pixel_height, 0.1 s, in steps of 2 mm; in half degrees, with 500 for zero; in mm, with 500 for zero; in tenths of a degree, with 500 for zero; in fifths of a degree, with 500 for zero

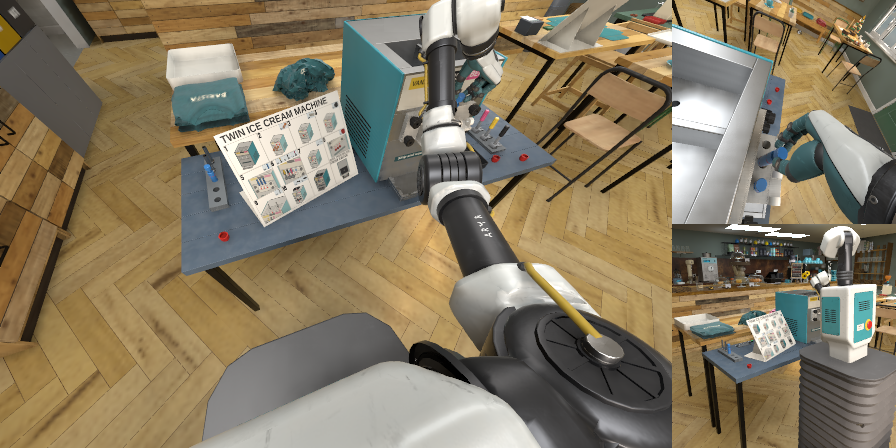R 345 302 617, -8 97 25, 99 5 11, 13, tips 15 32 125, 24 59 125, 7 61 125, -10 43 56, -22 42 51. Base. Head -20 52. Camera 1363, 2 84 55, 100 -3 0

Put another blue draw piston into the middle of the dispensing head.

R460096529500500500488t501514496i499494498m500492497r500500500l500500500 B500500500
